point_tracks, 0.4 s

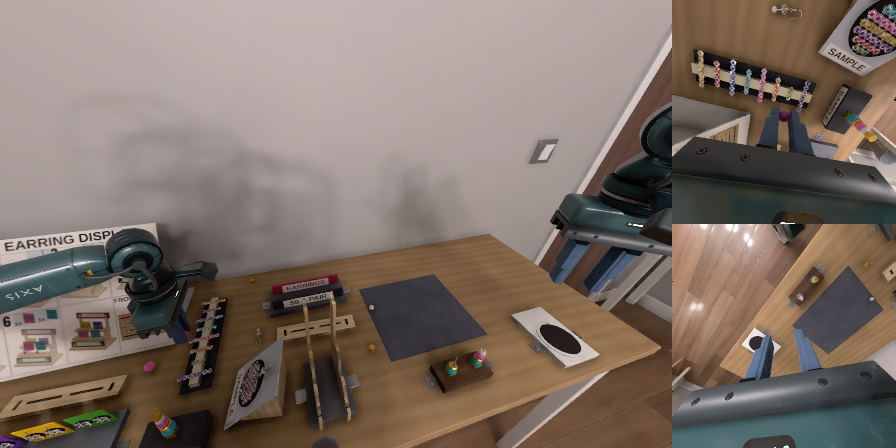R 360 81 335, 0 85 52, -92 -20 33, 31. L -313 222 457, 0 85 52, 29 50 -82, 14. Base. Camera 542, 0 -86 -52
0: (630.6, 205.1, 0.273)
1: (597.6, 281.8, 0.327)
2: (554.0, 272.2, 0.344)
10: (157.3, 290.7, 0.394)
11: (178.9, 339.4, 0.443)
12: (183.5, 324.5, 0.471)
base: (0.000, 0.000, 0.000)

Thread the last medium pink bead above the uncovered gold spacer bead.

0: (631.2, 205.1, 0.272)
1: (598.2, 282.0, 0.326)
2: (554.0, 272.2, 0.343)
10: (157.1, 290.8, 0.394)
11: (179.0, 338.8, 0.444)
12: (183.2, 325.1, 0.469)
base: (-0.014, 0.018, -0.184)
